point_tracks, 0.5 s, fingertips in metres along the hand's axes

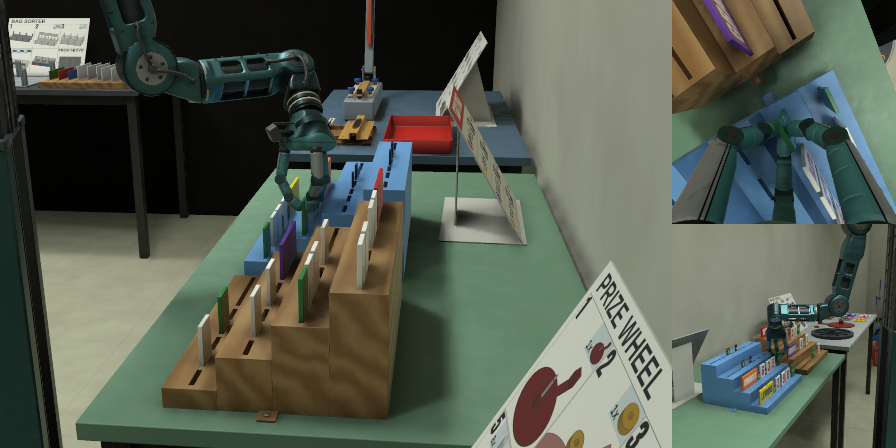R -51 -36 1463, -2 100 9, -40 -9 91, 10, tips 0 -14 152, 11 6 151, -12 7 152. Base. Camera 519, -1 -95 -30
0: (306.7, 133.2, 1.453)
1: (308.7, 202.9, 1.450)
2: (302.5, 201.8, 1.477)
3 thumb: (0.000, -0.014, 0.152)
4 index: (0.011, 0.006, 0.151)
5 middle: (-0.012, 0.007, 0.152)
base: (0.000, 0.000, 0.000)

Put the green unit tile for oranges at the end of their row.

0: (306.9, 134.4, 1.453)
1: (309.9, 204.3, 1.446)
2: (301.7, 202.7, 1.482)
3 thumb: (0.000, -0.020, 0.152)
4 index: (0.018, 0.010, 0.151)
5 middle: (-0.018, 0.011, 0.153)
